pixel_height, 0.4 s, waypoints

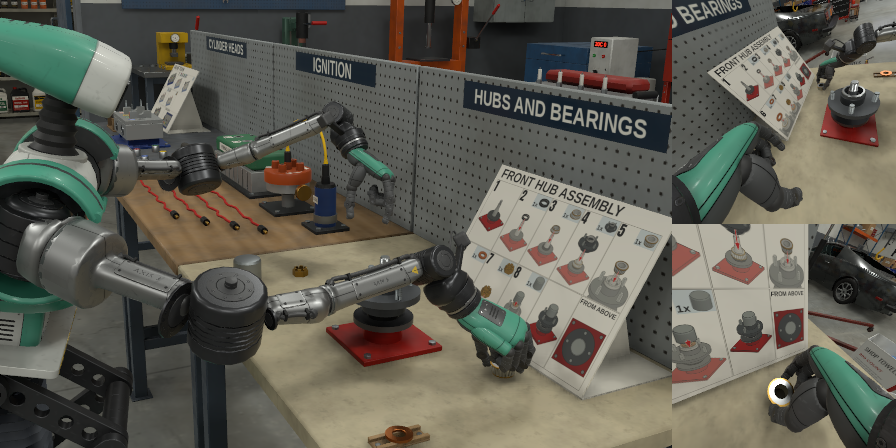R 274 550 1094, 16 93 34, 91 0 -42, 22, tips 15 19 124, 15 70 125, 6 43 67, -10 40 60, -21 40 54. L 69 414 1464, -14 94 -30, -92 -1 40, 40, tips 15 -9 125, 15 -84 125, 6 -44 75, -10 -40 66, -22 -39 60. Base. Camera 572, 0 28 96, 100 -1 0

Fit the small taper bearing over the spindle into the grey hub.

R504355034500500500485t501511498i501490498m500501496r500501497l500500498 L367214158500500500501t500500500i500500500m500500500r500500500l500500500 B500500500
